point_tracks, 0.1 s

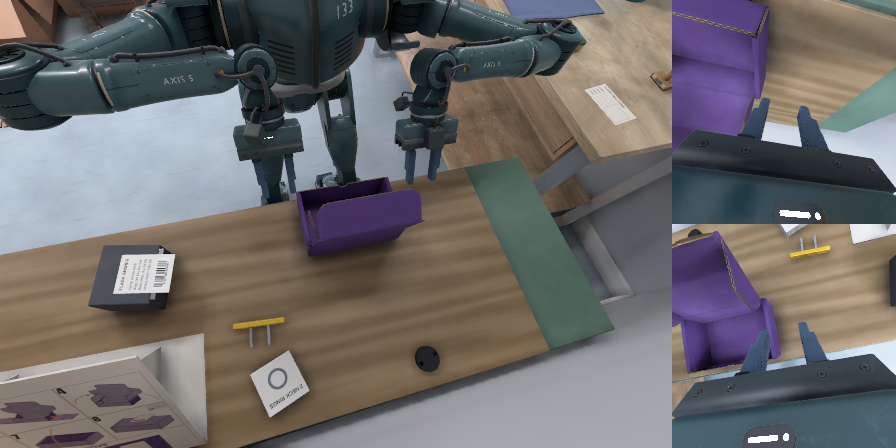R -110 -68 588, 7 82 57, -97 19 -15, 40. L 182 -103 660, 6 81 58, 97 -18 15, 40. Base. Camera 1463, 8 -38 -92
0: (265.4, 124.4, 0.520)
1: (293.3, 184.6, 0.593)
2: (261.8, 190.0, 0.583)
10: (426.1, 118.5, 0.590)
11: (432.8, 172.7, 0.664)
12: (406.7, 177.1, 0.656)
base: (0.000, 0.000, 0.000)

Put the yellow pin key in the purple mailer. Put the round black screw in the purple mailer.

0: (263.2, 130.6, 0.518)
1: (291.8, 190.0, 0.591)
2: (260.2, 195.2, 0.584)
10: (430.3, 123.0, 0.590)
11: (436.3, 176.7, 0.665)
12: (410.5, 181.3, 0.655)
